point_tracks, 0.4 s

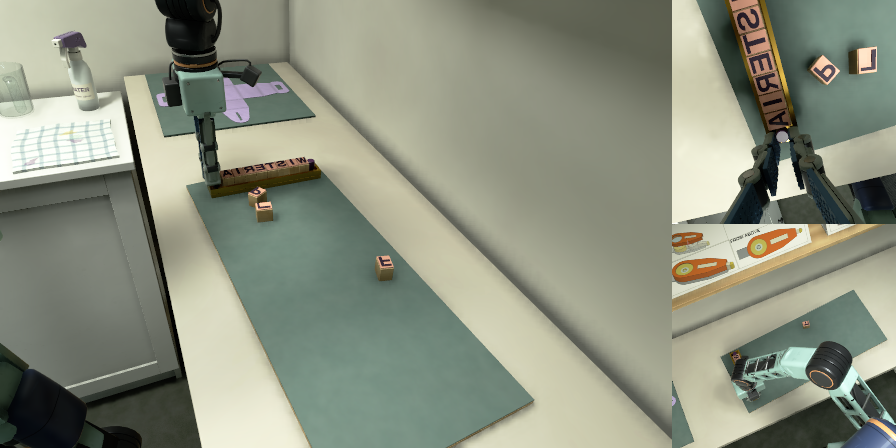R -217 -92 812, -4 80 60, 40 57 -72, 13. Base. Camera 476, 5 -80 -60
0: (200.6, 103.7, 0.740)
1: (207.5, 165.1, 0.824)
2: (211.6, 174.5, 0.800)
base: (0.000, 0.000, 0.000)

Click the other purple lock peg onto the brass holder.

0: (201.5, 107.9, 0.744)
1: (208.8, 170.4, 0.824)
2: (211.2, 176.1, 0.809)
